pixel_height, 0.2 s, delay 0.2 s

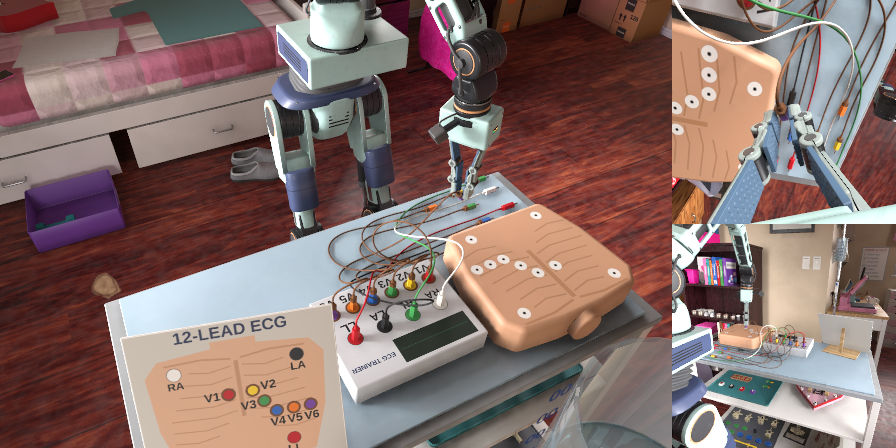R 250 670 807, 8 100 2, -79 5 61, 13. Base. Camera 860, 0 69 72, 100 0 0

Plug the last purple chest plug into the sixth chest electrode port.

R473190206475486521487 B500500500
